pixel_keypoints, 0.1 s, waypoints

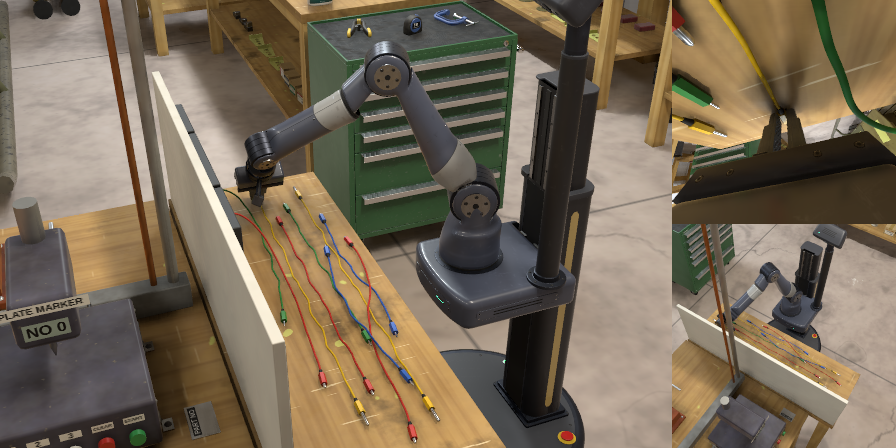R -197 -75 2083, -14 40 90, -96 18 -23, 11. Base. Camera 1051, -3 -85 -53

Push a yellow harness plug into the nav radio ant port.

R421391488419426487411429487 B500499500
